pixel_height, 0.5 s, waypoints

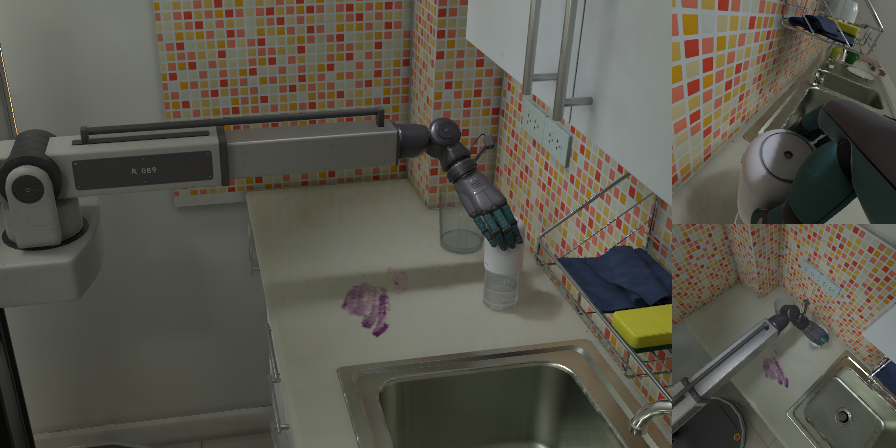R 336 788 1479, 41 91 -1, 26 -13 -96, 75, tips 15 5 123, 21 97 121, 4 93 123, -12 91 119, -28 91 104. Camera 956, 0 46 89, 100 1 0

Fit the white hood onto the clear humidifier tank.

R505236159511500502485t502538492i499481503m500486499r500501500l500500500
